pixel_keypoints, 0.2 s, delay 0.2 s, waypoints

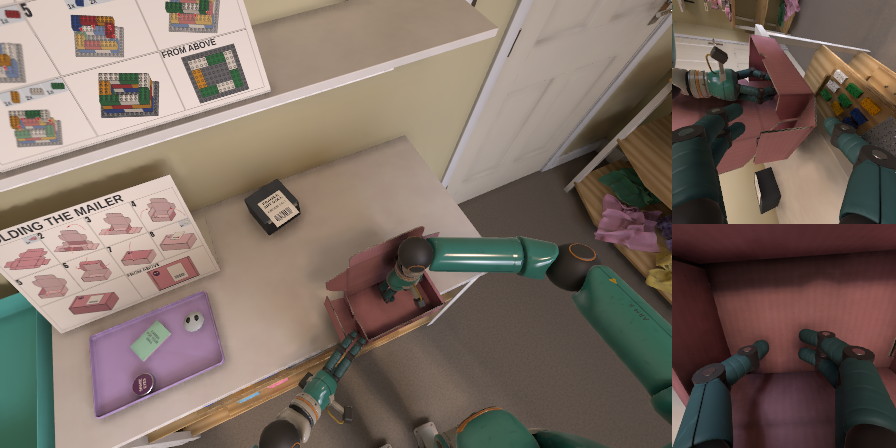R 166 178 898, 1 49 87, -91 35 -19, 32, tips 0 -25 145, 12 24 147, -12 24 147. L 31 293 767, 56 -41 72, -24 75 62, 89, tips 0 54 146, 12 -53 147, -12 -52 147. Base. Camera 891, -1 -49 -87

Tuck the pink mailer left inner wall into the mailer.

R568576516568595513554605515t500503500i500497500m500501501 L474741509501704508516666501t500501500i500500500m500500500
